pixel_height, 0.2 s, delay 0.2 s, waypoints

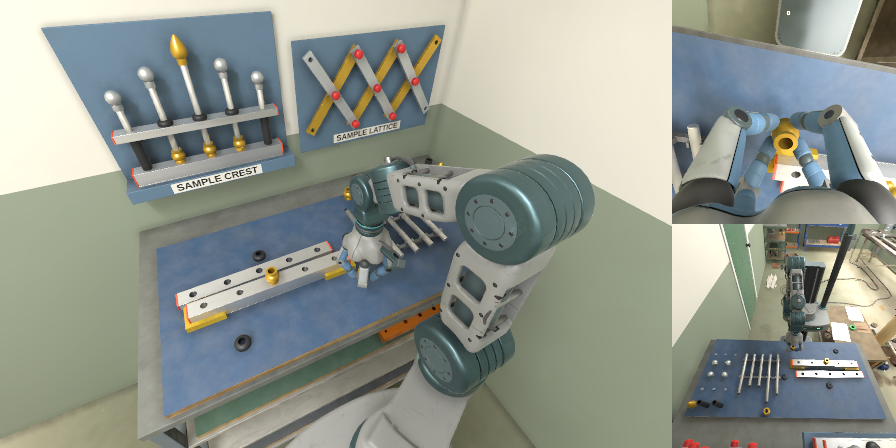R 70 602 466, 0 100 1, -98 0 18, 28, tips 0 -21 157, 24 0 157, 0 26 157, -23 0 157. Base. Head -25 43. Camera 685, 0 68 73, 100 0 0

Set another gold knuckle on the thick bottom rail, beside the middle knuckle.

R329257111499488500485t500512494i482500491m500482492r518500491 B500500500
